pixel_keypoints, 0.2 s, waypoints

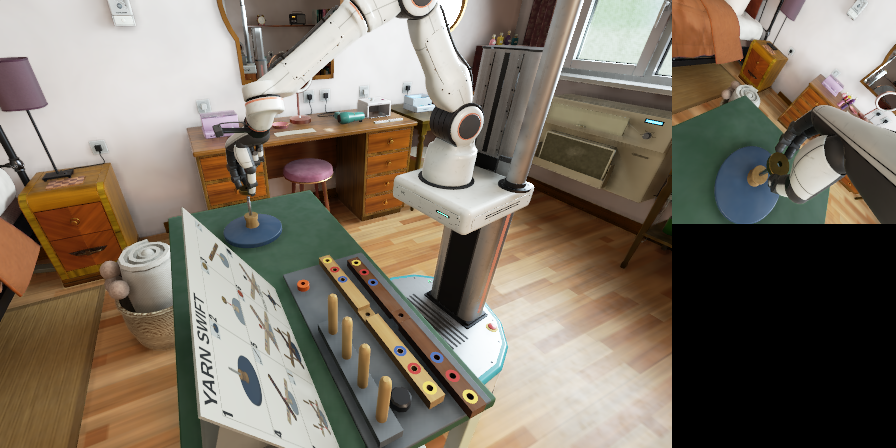R -264 -114 973, 0 85 53, -61 -41 67, 39, tips 22 34 177, 34 94 178, 9 94 178, -14 60 80, -31 60 72. Base. Camera 577, 0 -85 -53

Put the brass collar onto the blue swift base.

R404383500413447506407439495t500509498i499496499m500497499r500500500l501500500 B500500500
